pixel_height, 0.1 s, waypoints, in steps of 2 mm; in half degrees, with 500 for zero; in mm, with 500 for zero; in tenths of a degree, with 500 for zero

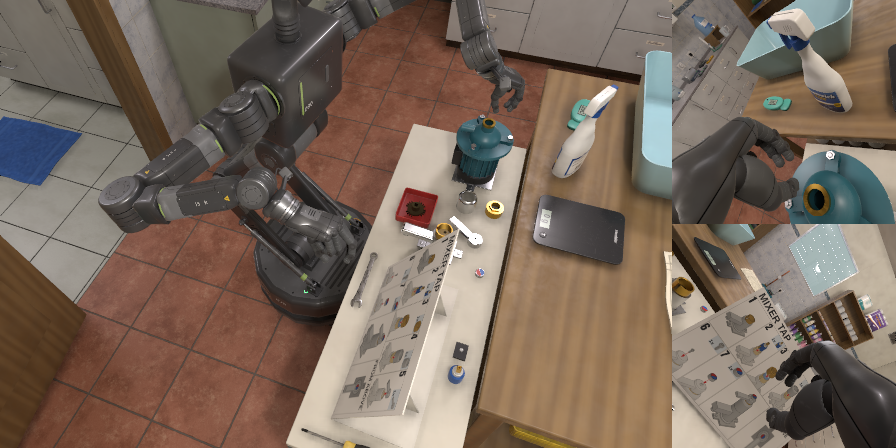R -39 904 543, 25 88 -39, 94 -32 -11, 35, tips 15 22 125, 24 72 126, 6 72 125, -10 40 66, -21 39 60. L 411 936 1018, 0 100 0, -95 0 -32, 21, tips 15 -29 124, 24 -65 126, 6 -65 125, -10 -40 66, -22 -40 59. Base. Camera 1976, -3 82 57, 100 4 0

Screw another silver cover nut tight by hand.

R335255536501500500501t500500500i500500500m500499500r500500500l500500500 L512115520501398500500t500499500i500500500m500501500r500500500l501501500 B500500500
